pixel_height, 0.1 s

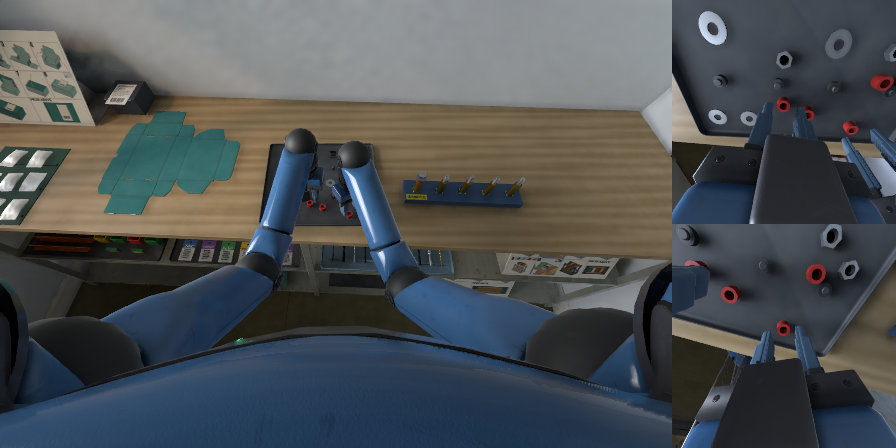R 43 705 432, 1 100 0, 86 -1 50, 32. L -83 705 473, 0 100 0, 99 0 -12, 32. Base. Camera 756, 0 88 47, 100 0 0

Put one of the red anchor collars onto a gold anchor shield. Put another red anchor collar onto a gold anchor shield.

R349207049500500500500 L308196049500500500500 B500500500
